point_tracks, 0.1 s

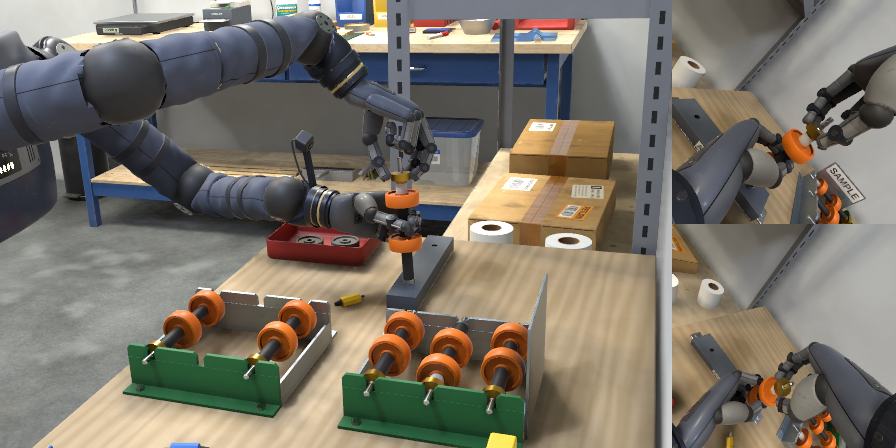R 89 -76 1207, 10 97 24, 100 -9 -5, 22, tips 7 28 123, 24 61 125, 7 69 127, -10 42 56, -22 42 51. L 99 3 1211, 42 37 -83, -91 15 -40, 0, tips 17 -43 122, 24 -53 126, 8 -50 124, -10 -43 56, -22 -41 51. Base. Camera 523, -4 -94 -33
0: (390.9, 84.2, 1.179)
1: (383.0, 170.6, 1.208)
2: (412.3, 168.0, 1.206)
3: (0.007, 0.028, 0.123)
4: (0.024, 0.061, 0.125)
5: (0.007, 0.069, 0.127)
6: (-0.010, 0.042, 0.056)
7: (-0.022, 0.042, 0.051)
10: (366.5, 196.6, 1.311)
11: (398.7, 226.3, 1.207)
12: (411.0, 224.2, 1.215)
13: (0.017, -0.043, 0.122)
14: (0.024, -0.053, 0.126)
15: (0.008, -0.050, 0.124)
16: (-0.010, -0.043, 0.056)
17: (-0.022, -0.041, 0.051)
base: (0.000, 0.000, 0.000)

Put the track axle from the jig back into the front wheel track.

0: (390.0, 82.4, 1.178)
1: (377.3, 169.3, 1.207)
2: (416.1, 165.9, 1.204)
3: (0.010, 0.020, 0.123)
4: (0.024, 0.071, 0.125)
5: (0.007, 0.076, 0.126)
6: (-0.010, 0.041, 0.058)
7: (-0.022, 0.041, 0.053)
10: (365.9, 190.2, 1.311)
11: (398.2, 223.2, 1.210)
12: (410.3, 221.6, 1.218)
13: (0.018, -0.061, 0.114)
14: (0.020, -0.039, 0.120)
15: (0.005, -0.041, 0.119)
16: (-0.010, -0.043, 0.055)
17: (-0.021, -0.041, 0.051)
base: (0.000, 0.000, 0.001)
